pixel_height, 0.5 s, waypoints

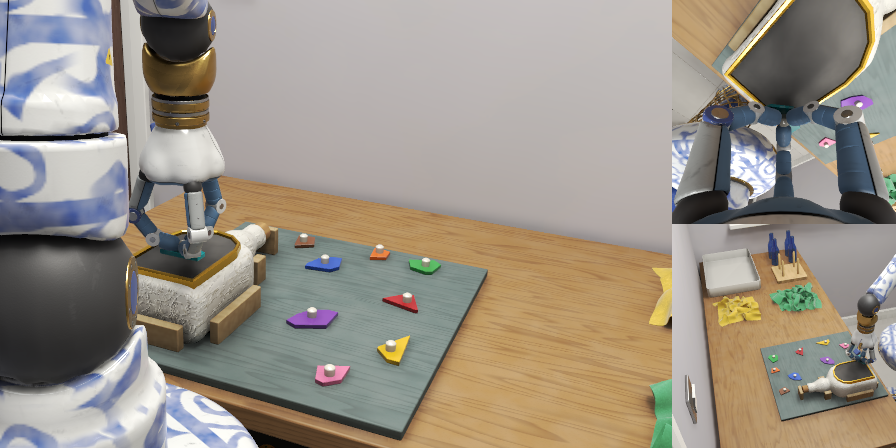R -157 343 772, -1 100 0, 100 1 -5, 7, tips 0 -12 131, 10 6 131, -10 5 131. Base. Camera 456, 2 36 93, 100 -5 0

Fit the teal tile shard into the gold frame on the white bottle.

R178261102499504500493t500505497i492495495m507497496 B501499500
